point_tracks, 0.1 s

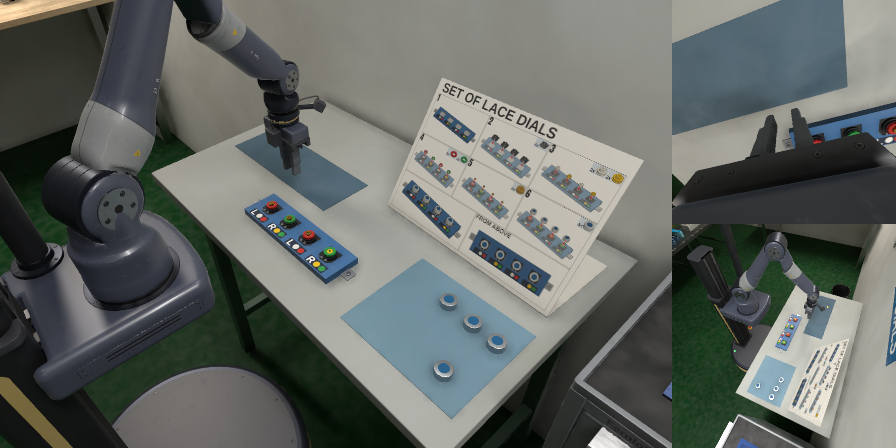R -104 -136 1147, 7 75 66, 64 47 -60, 24. Base. Camera 710, -6 -75 -65
0: (284.1, 120.3, 1.068)
1: (285.5, 161.9, 1.160)
2: (296.4, 169.3, 1.134)
base: (0.000, 0.000, 0.000)

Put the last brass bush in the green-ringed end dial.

0: (281.0, 109.0, 1.108)
1: (282.5, 149.9, 1.201)
2: (293.0, 156.8, 1.175)
